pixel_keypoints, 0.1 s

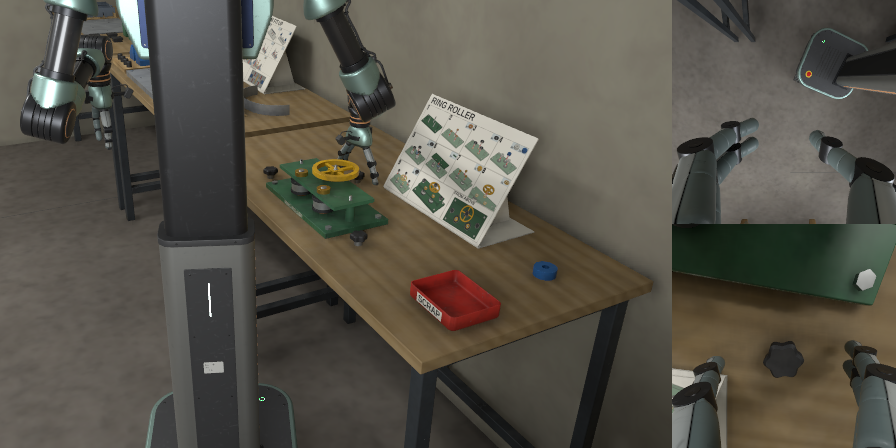R 64 -153 2089, -3 89 45, -67 -35 66, 126, tips 0 -75 146, 12 73 146, -12 74 146. L -605 -224 1853, -3 89 45, 44 41 -79, 55, tips 0 37 145, 12 -35 147, -12 -36 147. Base. Camera 1687, 3 -89 -45

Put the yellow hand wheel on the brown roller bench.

R522353495t500500500i500500500m500500500 L265306500273380498268364502t500501500i500499500m500500500 B500500500
